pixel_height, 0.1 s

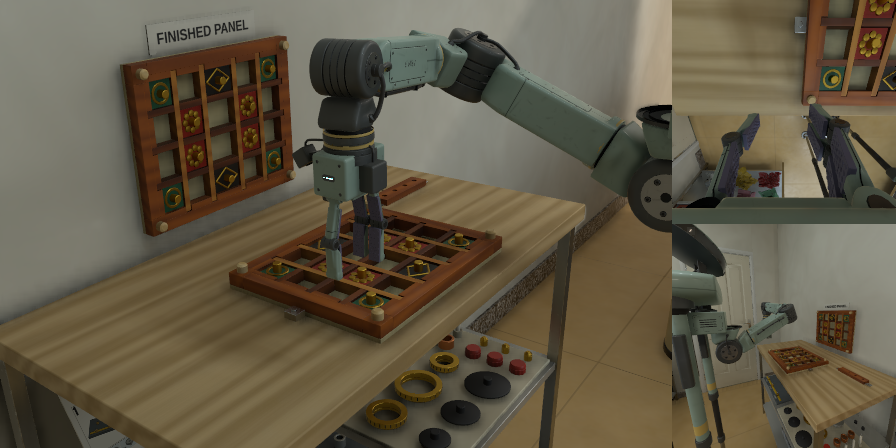R 9 398 863, 0 100 1, 61 -1 79, 62. Base. Camera 548, -1 38 93, 100 3 0

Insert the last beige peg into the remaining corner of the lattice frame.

R339244175500500500535 B500500500
